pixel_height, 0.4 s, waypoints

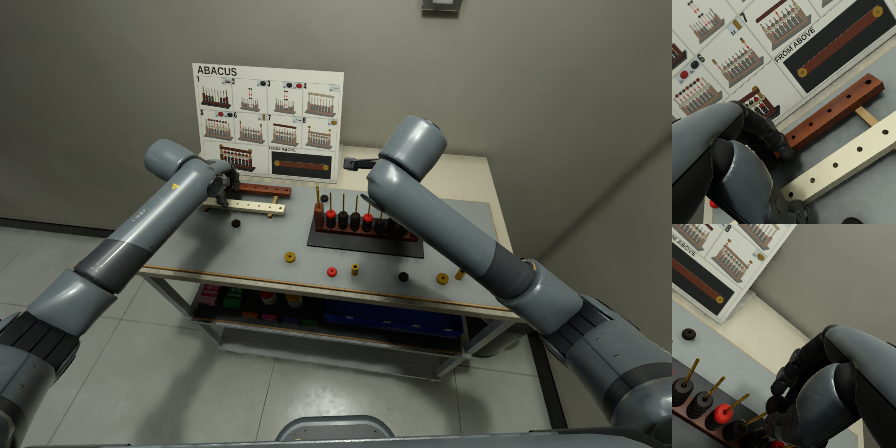R 106 455 447, 0 100 1, 12 -1 99, 17, tips 16 27 124, 25 60 124, 6 59 125, -13 41 61. L -280 562 537, 0 100 0, -12 0 -99, 43, tips 16 -17 123, 26 -76 125, 6 -76 124, -13 -40 67. Camera 633, 0 79 62, 100 0 0

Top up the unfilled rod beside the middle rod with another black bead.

R383198149500499500486t500506499i500499499m500497499r500500500 L228193072500500500501t500501500i500500500r500500500
